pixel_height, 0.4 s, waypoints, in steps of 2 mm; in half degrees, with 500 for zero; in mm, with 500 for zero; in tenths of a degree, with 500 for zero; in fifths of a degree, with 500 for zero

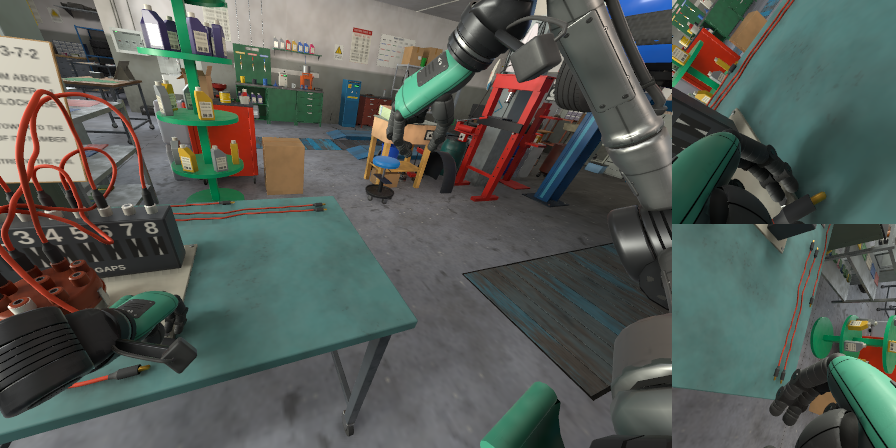R 156 85 407, 39 80 46, -92 30 25, 24, tips 15 27 125, 24 66 125, 7 66 125, -10 41 66, -21 39 59. L -249 410 222, -14 99 9, 4 9 -99, 24, tips 15 -27 124, 24 -66 125, 6 -66 124, -10 -40 66, -21 -39 60. Base. Head -30 22. Camera 1233, 6 54 84, 99 -11 0

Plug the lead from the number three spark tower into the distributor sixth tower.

R419145574500500500499t500500500i500499500r500500500l500500500 L165340410500500500496t500496500i500503500m500502501r500500500l500500500 E501500
